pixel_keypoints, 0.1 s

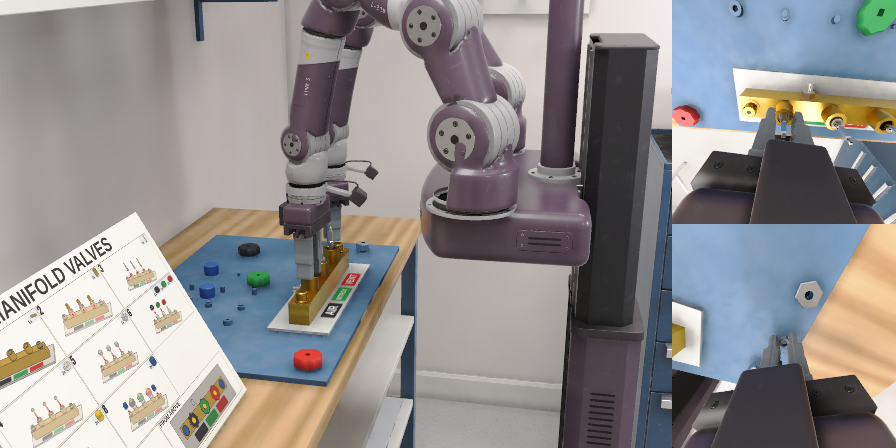R -9 21 1780, 2 96 30, -32 -27 91, 14. L -46 77 1424, 2 95 30, 34 -29 90, 25. Base. Camera 590, -2 -95 -30

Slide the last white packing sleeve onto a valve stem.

R493413473496500475492494472 L470463500478556501466570498 B500500500
